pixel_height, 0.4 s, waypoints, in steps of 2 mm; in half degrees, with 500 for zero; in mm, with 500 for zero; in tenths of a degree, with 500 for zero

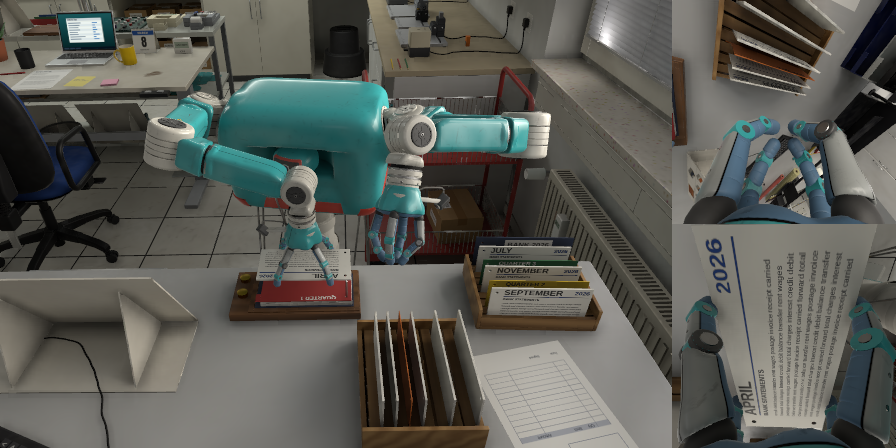R -89 741 889, 0 100 0, 71 0 71, 126, tips 0 -82 117, 82 0 117, 0 82 118, -82 0 117. L 87 557 690, -14 87 -48, 93 -5 -37, 17, tips 0 15 123, 15 0 123, 0 -15 123, -15 0 123. Base. Camera 1583, -1 57 82, 100 2 0

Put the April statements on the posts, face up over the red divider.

R304266421500500500500t499509504i487498506m499486506r517498507 L393274504522444509499i500500500m500500500r500500500 B500500500
